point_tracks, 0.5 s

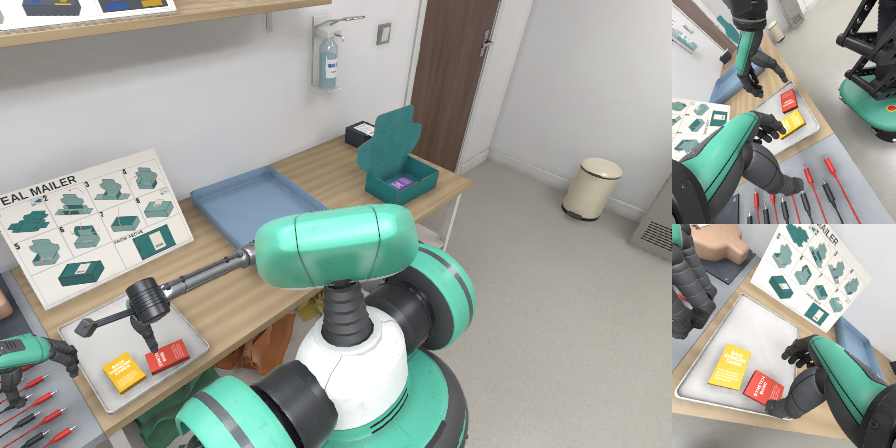R -402 234 893, -5 79 61, -56 -53 64, 69, tips 15 5 125, 21 89 125, 4 89 126, -12 89 122, -28 91 109. L -543 303 784, -4 80 60, -67 42 -61, 74, tips 15 -2 125, 21 -91 125, 4 -91 125, -12 -92 122, -26 -90 109. Base. Camera 1643, 5 -79 -61
0: (133.4, 294.0, 0.819)
1: (153.1, 347.2, 0.865)
2: (141.8, 318.3, 0.921)
3: (0.015, 0.005, 0.125)
4: (0.021, 0.089, 0.125)
5: (0.004, 0.089, 0.126)
6: (-0.012, 0.089, 0.122)
7: (-0.028, 0.091, 0.109)
10: (19.5, 344.5, 0.712)
11: (17.4, 401.4, 0.755)
12: (72.1, 368.3, 0.813)
13: (0.015, -0.002, 0.125)
14: (0.021, -0.091, 0.125)
15: (0.004, -0.091, 0.125)
16: (-0.012, -0.092, 0.122)
17: (-0.026, -0.090, 0.109)
base: (0.000, 0.000, 0.000)

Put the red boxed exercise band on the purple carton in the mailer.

0: (133.8, 293.6, 0.820)
1: (153.4, 346.9, 0.866)
2: (142.1, 318.0, 0.922)
3: (0.015, 0.005, 0.124)
4: (0.021, 0.088, 0.125)
7: (-0.027, 0.091, 0.109)
10: (20.1, 343.9, 0.713)
11: (17.7, 400.9, 0.756)
12: (72.5, 367.8, 0.814)
15: (0.004, -0.092, 0.125)
17: (-0.027, -0.093, 0.107)
base: (0.000, 0.008, 0.000)
